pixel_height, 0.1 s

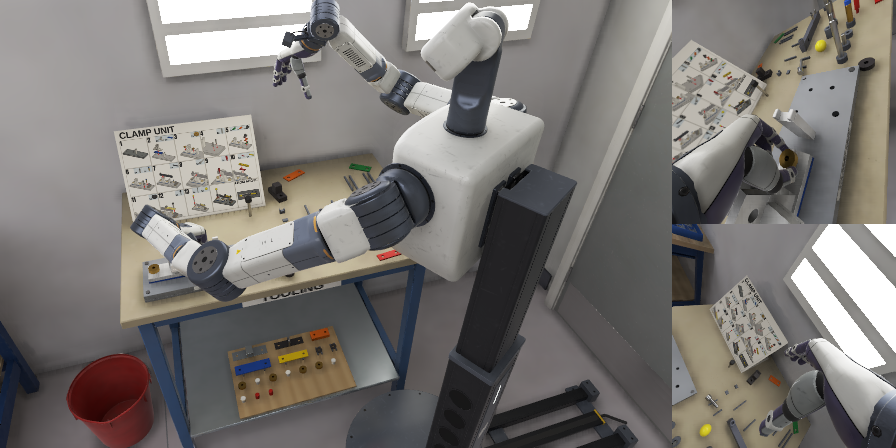R -108 554 1242, 0 100 0, -74 0 67, 96, tips 15 -12 123, 21 106 124, 4 106 125, -13 107 122, -28 104 102. L -370 953 1012, 2 100 1, -45 2 -89, 13, tips 15 -27 124, 16 -64 126, 7 -45 63, -10 -43 56, -22 -42 51. Base. Camera 1015, 1 63 77, 100 -2 0

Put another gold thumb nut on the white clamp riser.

R291087462 L197256062500500500487t501497499i501503499m500500501r500500501l501501500 B500500500
